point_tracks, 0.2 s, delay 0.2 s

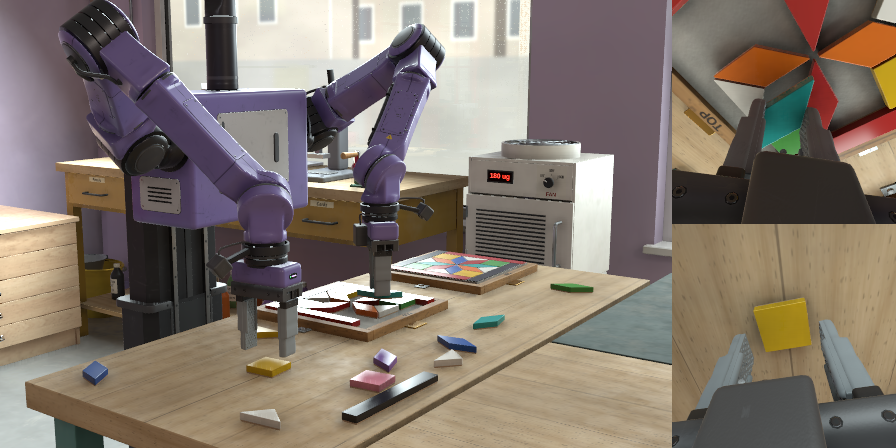R -100 176 1337, 1 99 17, 84 8 -54, 60. L 79 112 1639, 1 98 17, -15 -17 97, 33. Base. Camera 445, -1 -99 -17
0: (264.9, 262.8, 1.317)
1: (245.5, 338.4, 1.358)
2: (288.9, 346.8, 1.315)
10: (378.7, 219.8, 1.618)
11: (376.2, 281.8, 1.664)
12: (381.8, 288.8, 1.613)
base: (0.000, 0.000, 0.000)

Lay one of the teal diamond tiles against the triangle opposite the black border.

0: (265.2, 262.6, 1.317)
1: (245.8, 338.2, 1.359)
2: (289.2, 346.6, 1.316)
10: (375.4, 222.2, 1.616)
11: (373.0, 284.7, 1.660)
12: (377.6, 291.1, 1.613)
